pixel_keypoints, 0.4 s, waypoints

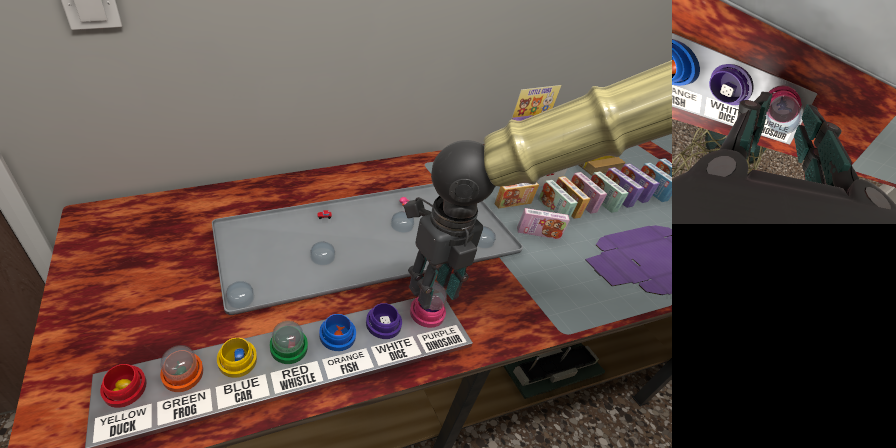R 166 105 741, -2 75 66, 92 -24 31, 42. Camera 647, 3 -75 -66

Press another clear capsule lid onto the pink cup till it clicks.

R610517503582601504610588501
